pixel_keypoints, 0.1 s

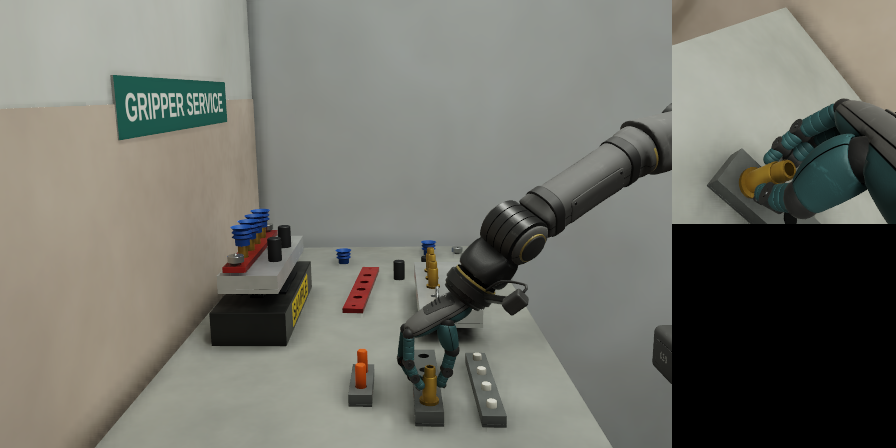R 118 199 828, 3 98 20, -100 1 9, 13, tips 12 23 105, 20 50 105, 6 48 106. Base. Camera 413, -3 -98 -20

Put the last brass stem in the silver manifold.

R590595500598729500582729499t501510498i499495499m500498498 B500500500
